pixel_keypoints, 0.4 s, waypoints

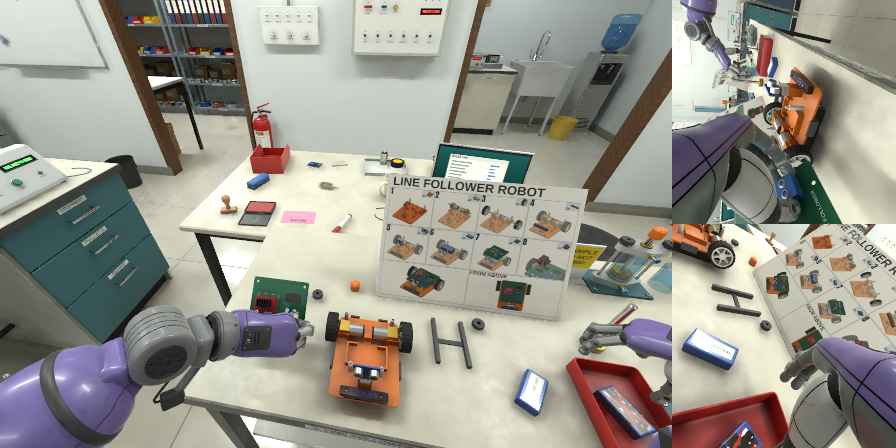R 487 249 462, 5 76 65, -55 -52 65, 82, tips 15 -2 124, 24 95 125, 6 96 126, -10 40 66. L -89 194 505, 11 13 99, -99 -10 13, 21, tips 14 -29 124, 23 -65 125, 6 -65 125, -10 -43 56. Base. Camera 560, 0 -79 -61

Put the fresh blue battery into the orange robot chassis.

R795640542790710572715668516t500500500i500500500r500500500 L428684499445652498458654501t501480494i499511497m500509496r500501501 B500500500
